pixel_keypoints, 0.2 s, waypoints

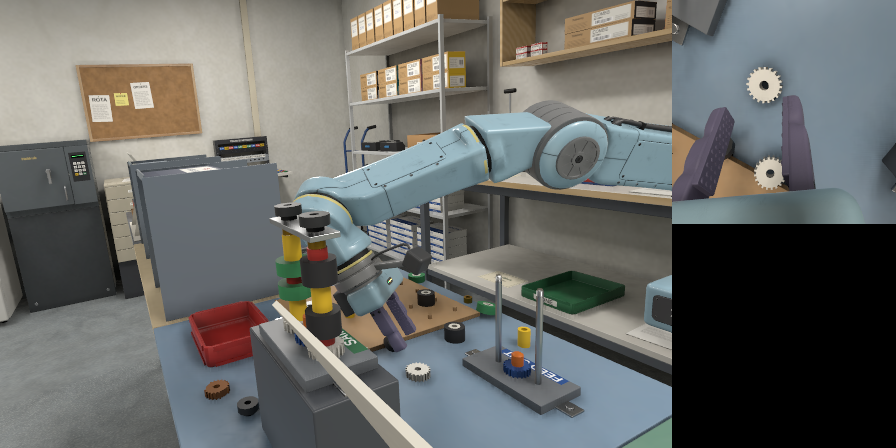R 82 152 590, 52 85 -2, -40 22 -89, 39. Camera 344, -8 -97 -22

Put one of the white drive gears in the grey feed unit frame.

R522571504573670505563701505
